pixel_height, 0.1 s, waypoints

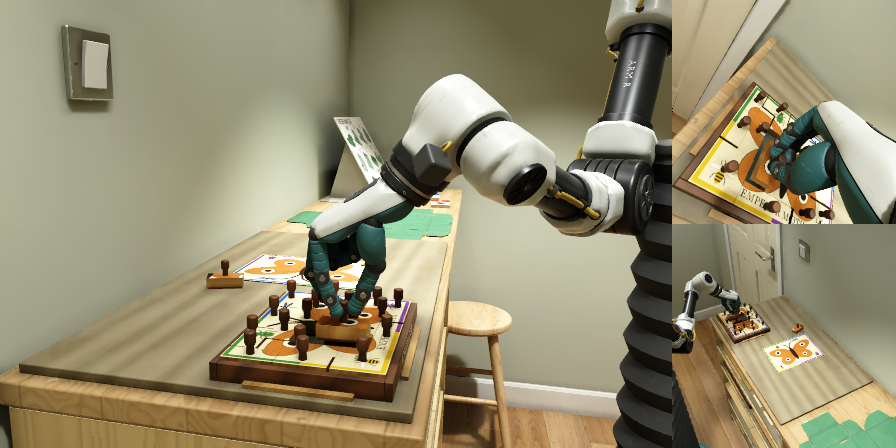R 11 198 589, -2 100 9, -98 -4 21, 3, tips 15 36 124, 24 52 126, 6 54 125, -10 43 56, -22 42 51. Base. Camera 277, 0 19 98, 100 -1 0

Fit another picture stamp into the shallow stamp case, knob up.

R341307074498501501497t501510497i498495498m500494498r500499500l500500500 B500500500
